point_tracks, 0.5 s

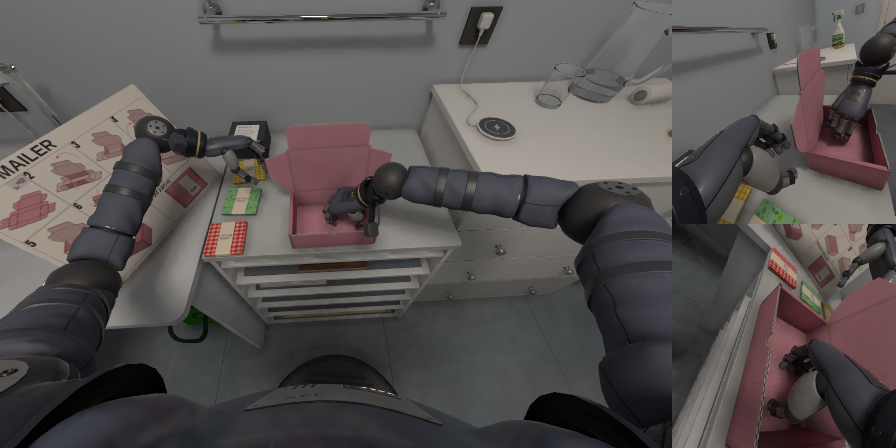R 26 -3 679, 11 46 88, -96 -19 22, 49, tips 15 14 124, 21 77 126, 4 79 125, -13 79 122, -28 82 109. L -193 -129 636, 49 63 60, -69 70 -18, 30, tips 15 -25 124, 21 -69 125, 4 -69 125, -12 -69 122, -28 -72 109. Base. Camera 1356, 0 -57 -82
0: (340.6, 198.0, 0.573)
1: (356.8, 224.4, 0.672)
2: (332.4, 219.5, 0.687)
3: (0.015, 0.014, 0.124)
4: (0.021, 0.077, 0.126)
5: (0.004, 0.079, 0.125)
6: (-0.013, 0.079, 0.122)
7: (-0.028, 0.082, 0.109)
10: (224.0, 132.7, 0.564)
11: (252.3, 179.2, 0.631)
12: (266.7, 166.2, 0.641)
13: (0.015, -0.025, 0.124)
14: (0.021, -0.069, 0.125)
15: (0.004, -0.069, 0.125)
16: (-0.012, -0.069, 0.122)
17: (-0.028, -0.072, 0.109)
base: (0.000, 0.000, 0.000)

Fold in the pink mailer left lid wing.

0: (340.1, 200.6, 0.581)
1: (358.3, 226.7, 0.677)
2: (331.9, 221.6, 0.695)
3: (0.016, 0.014, 0.124)
4: (0.023, 0.091, 0.126)
7: (-0.027, 0.082, 0.109)
10: (227.9, 147.5, 0.535)
11: (256.9, 192.8, 0.611)
12: (271.3, 178.9, 0.620)
14: (0.020, -0.069, 0.125)
17: (-0.027, -0.071, 0.109)
